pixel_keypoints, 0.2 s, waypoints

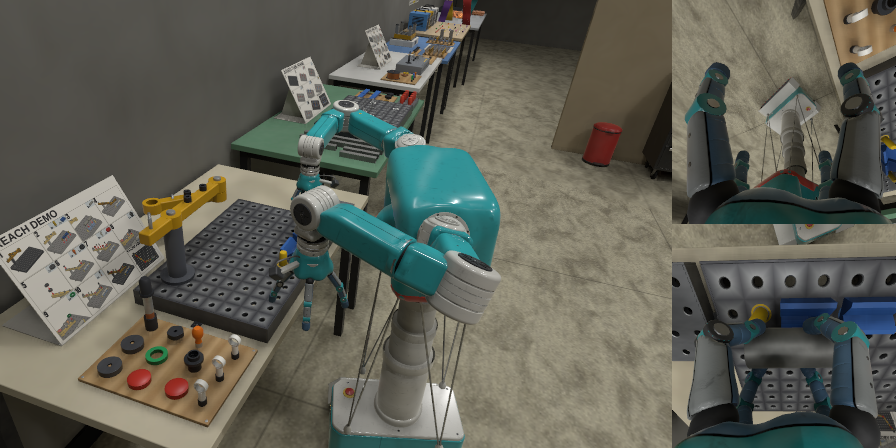R -92 -57 1612, -7 86 51, -90 17 -40, 54, tips 0 -34 122, 34 0 122, 0 34 122, -35 0 123. L -55 155 976, -8 86 50, -100 -8 -2, 126, tips 0 73 123, 73 0 123, 0 -73 123, -73 0 123. Base. Camera 868, 7 -86 -50

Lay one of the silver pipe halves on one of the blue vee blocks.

R473434497480480495463484499t500523491i466503485m499466484r534503485 L475539500 B500500500
